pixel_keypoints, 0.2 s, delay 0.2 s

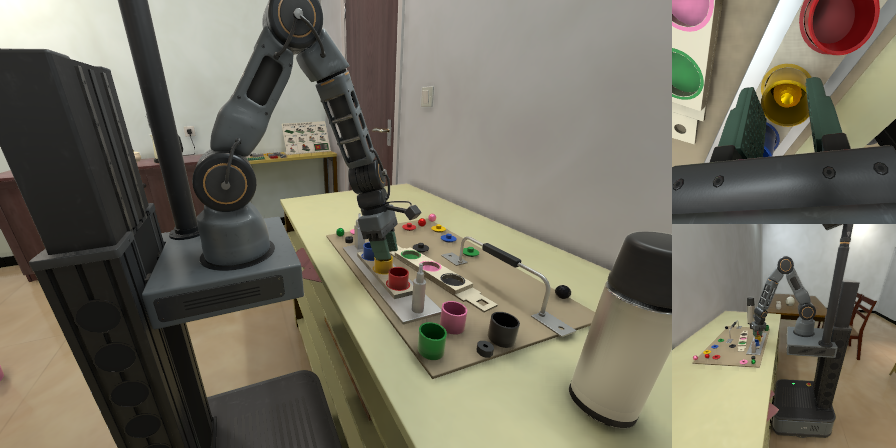R 124 66 747, 27 94 22, -53 34 -78, 37. Base. Camera 1181, -4 -93 -37

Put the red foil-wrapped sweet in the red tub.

R541453511556514517548529507
